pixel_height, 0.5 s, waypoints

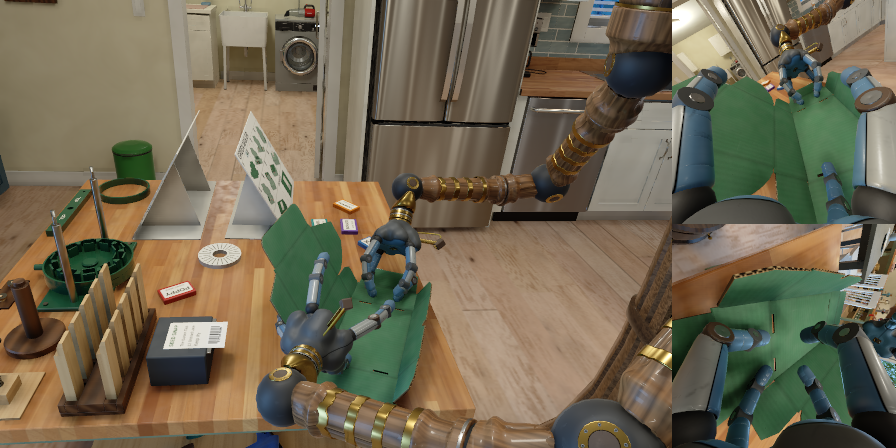R 157 708 983, -21 64 -74, -80 -54 -25, 65, tips 0 -41 177, 44 0 179, 0 44 179, -42 2 178. L 30 620 783, 27 17 95, 93 -30 -21, 195, tips 0 110 179, 110 0 179, 0 -110 179, -110 0 179. Base. Camera 748, 2 48 88, 100 -5 0

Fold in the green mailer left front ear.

R384292031501500500522t500477505i501500500m500500500r487489502 L348308137512507539500i500500500m500500500r500500500 B500500500
